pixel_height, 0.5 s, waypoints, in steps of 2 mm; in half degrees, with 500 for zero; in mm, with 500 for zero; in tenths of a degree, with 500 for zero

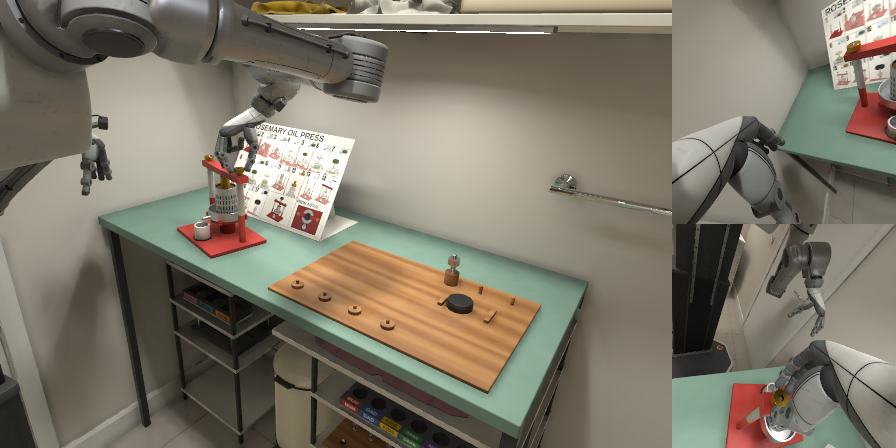R -233 300 1076, 0 100 0, -99 0 -14, 25, tips 15 30 134, 26 70 135, 7 72 135, -11 44 67. L -569 338 1030, 0 100 0, 17 0 -99, 104, tips 9 10 133, 25 -112 135, 6 -113 135, -11 -113 131. Base. Camera 1370, 1 38 92, 100 -3 0

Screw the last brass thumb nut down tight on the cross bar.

R238166534499581500479t501521494i499488496m500490496r500500499 L096181516 B500501500
